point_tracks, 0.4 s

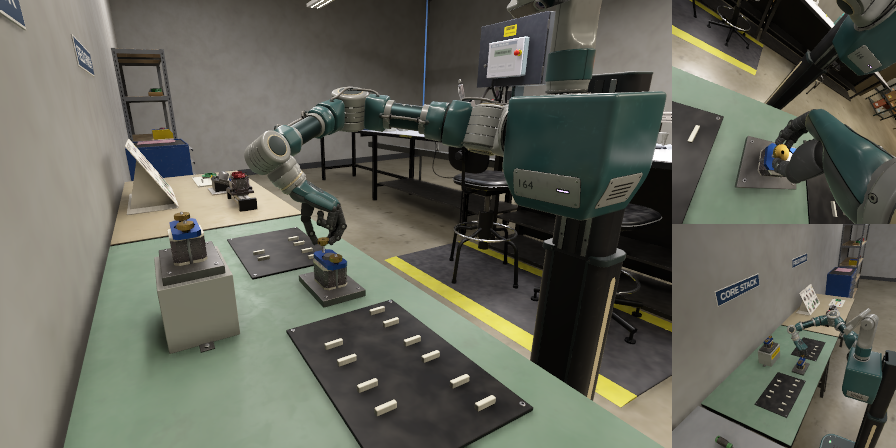R -29 31 841, 3 95 31, 99 -7 12, 18, tips 15 29 124, 24 62 125, 6 64 125, -10 43 56, -22 42 51. Base. Camera 390, -3 -95 -31
0: (319.4, 184.2, 0.804)
1: (313.4, 237.7, 0.839)
2: (330.5, 236.4, 0.843)
3: (0.015, 0.029, 0.124)
4: (0.024, 0.062, 0.125)
5: (0.006, 0.064, 0.125)
6: (-0.010, 0.043, 0.056)
7: (-0.022, 0.042, 0.051)
base: (0.000, 0.000, 0.000)

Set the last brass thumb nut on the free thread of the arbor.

0: (319.4, 186.7, 0.804)
1: (316.8, 239.9, 0.840)
2: (327.2, 239.0, 0.842)
3: (0.016, 0.043, 0.120)
4: (0.023, 0.055, 0.123)
5: (0.006, 0.058, 0.123)
6: (-0.011, 0.043, 0.056)
